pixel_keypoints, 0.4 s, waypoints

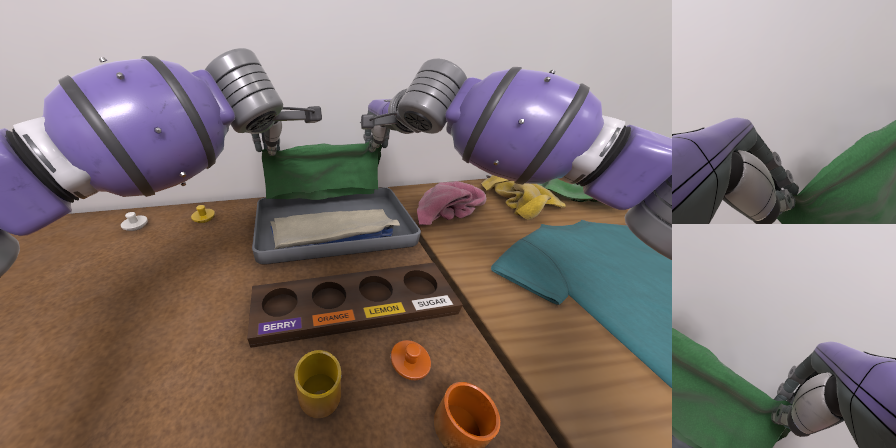R 79 -164 576, -8 47 88, -16 -87 46, 0, tips 17 47 123, 22 59 125, 6 54 125, -13 52 122. L -125 -153 538, -9 47 88, 16 87 -46, 0, tips 13 -39 123, 21 -47 125, 4 -49 123, -13 -47 121. Base. Head -12 35. Camera 365, 0 -81 -58

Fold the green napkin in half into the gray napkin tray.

R546321564534395554533384553t503533479i498480491m499488494r500500500 L432314554440390552439379549t507467482i496522488m500506497r500499500 B500500500 E501501
